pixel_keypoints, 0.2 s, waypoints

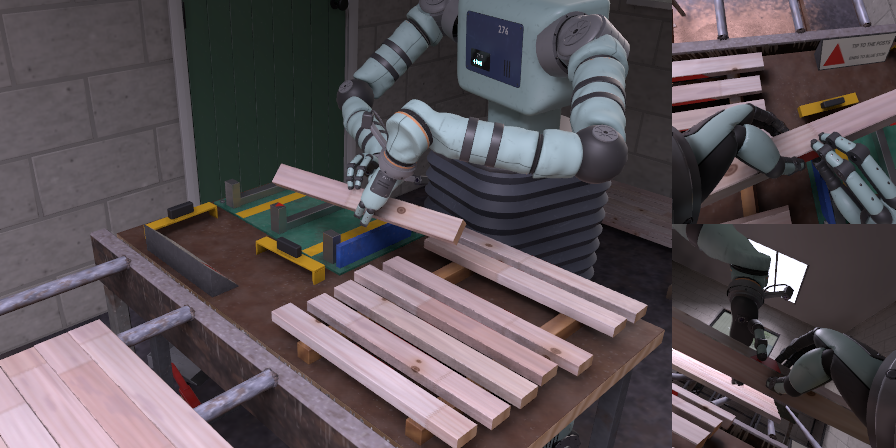R 43 -62 1288, -32 73 -60, -36 -68 -64, 20, tips 13 23 105, 18 55 105, 4 56 105. L 58 -39 1263, -9 20 98, 42 -88 22, 35, tips 13 -15 105, 18 -63 105, 4 -64 105. Base. Camera 705, 1 -89 -45

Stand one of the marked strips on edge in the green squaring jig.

R539390499524460493519448503t503528488i499483493m500492496 L540442500535452499527481501t505459483i499527491m500515495 B500500500
